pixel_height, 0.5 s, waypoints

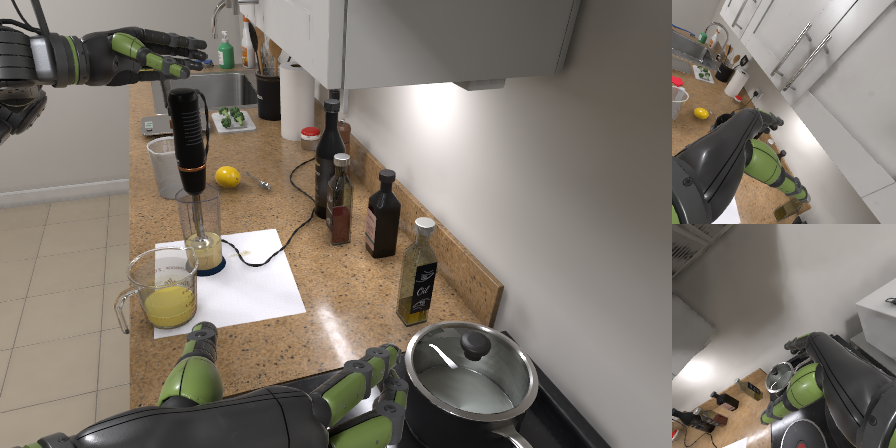R -19 230 220, 18 33 93, 98 0 -19, 96, tips 15 -12 123, 21 106 124, 4 106 125, -13 107 122, -28 104 102. L -198 173 711, 98 19 5, 4 4 -100, 96, tips 15 12 123, 21 -106 124, 4 -106 125, -13 -107 122, -28 -104 102. Camera 624, 2 52 85, 100 -3 0

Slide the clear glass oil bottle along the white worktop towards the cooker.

R292351395500500500500 L256174285509516530500t500498501i500503501m500503500r500503500l500502501
